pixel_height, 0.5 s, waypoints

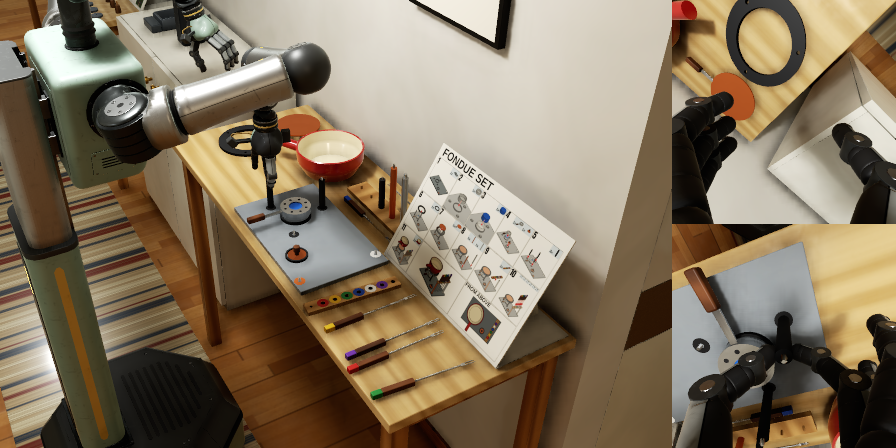R -173 1034 1620, 0 100 0, -26 0 96, 10, tips 0 -15 144, 23 78 145, 0 13 146, -23 78 145. L -352 932 2076, 32 94 -9, -85 33 42, 88, tips 0 54 145, 23 -52 147, 0 -52 147, -23 -52 147. Base. Camera 1135, 0 59 81, 100 1 0

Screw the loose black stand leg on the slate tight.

R268178101500594500490t500514494i500500500m500481491r500501499 L215063203500500500501t500500500i500500500m500500500r500500500 B500500500
